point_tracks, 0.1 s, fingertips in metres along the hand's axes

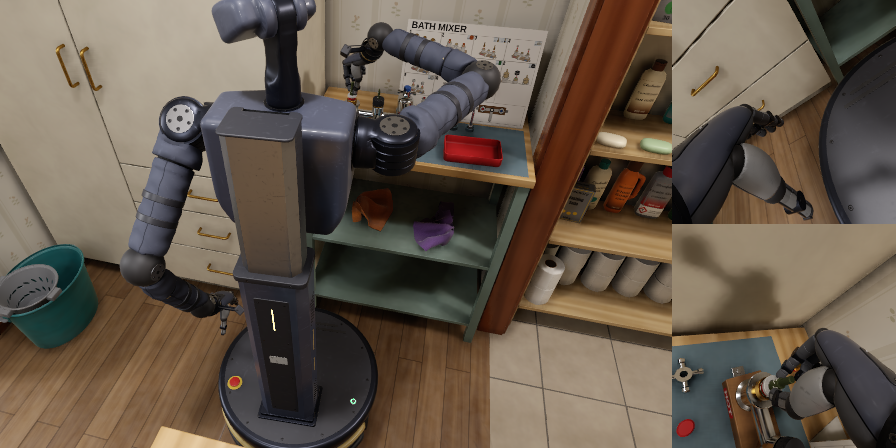R 50 -425 1452, -2 73 69, -53 -59 61, 5, tips 15 30 124, 16 58 126, 6 44 74, -10 40 66, -21 39 59. L -351 304 1519, -1 73 68, -16 67 -72, 96, tips 15 12 123, 21 -106 124, 4 -106 125, -13 -107 122, -28 -104 102. Base. Camera 1673, 1 -73 -68
0: (352.7, 50.0, 1.370)
1: (353.2, 89.3, 1.444)
2: (348.8, 86.0, 1.460)
3 thumb: (0.015, 0.030, 0.124)
4 index: (0.016, 0.058, 0.126)
5 middle: (0.006, 0.044, 0.074)
6 ring: (-0.010, 0.040, 0.066)
7 little: (-0.021, 0.039, 0.059)
10: (222.5, 292.5, 1.437)
11: (222.2, 330.3, 1.477)
12: (233.6, 301.4, 1.561)
13 thumb: (0.015, 0.012, 0.123)
14 index: (0.021, -0.106, 0.124)
15 middle: (0.004, -0.106, 0.125)
16 ring: (-0.013, -0.107, 0.122)
17 little: (-0.028, -0.104, 0.102)
base: (0.000, 0.000, 0.000)

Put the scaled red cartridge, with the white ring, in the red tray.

0: (352.7, 50.0, 1.370)
1: (352.8, 88.9, 1.446)
2: (349.3, 86.3, 1.458)
3 thumb: (0.015, 0.040, 0.122)
4 index: (0.016, 0.053, 0.124)
5 middle: (0.006, 0.044, 0.072)
6 ring: (-0.010, 0.040, 0.064)
7 little: (-0.021, 0.039, 0.057)
